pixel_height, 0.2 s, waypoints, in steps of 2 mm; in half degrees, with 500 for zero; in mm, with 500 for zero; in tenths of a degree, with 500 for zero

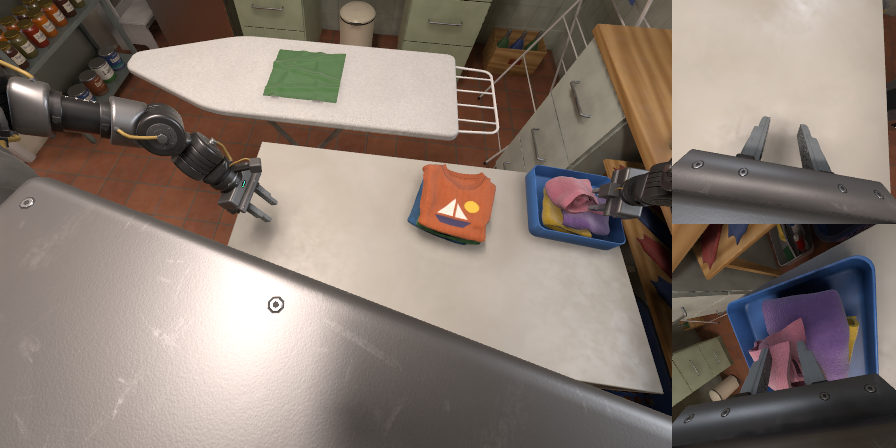R 694 664 394, 18 91 38, -23 41 -88, 36. L -169 642 352, 52 85 -12, -21 0 -98, 39. Base. Camera 1530, 0 90 44, 100 0 0

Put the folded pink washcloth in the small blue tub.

R599197436495500499500 L268209444 B500500500
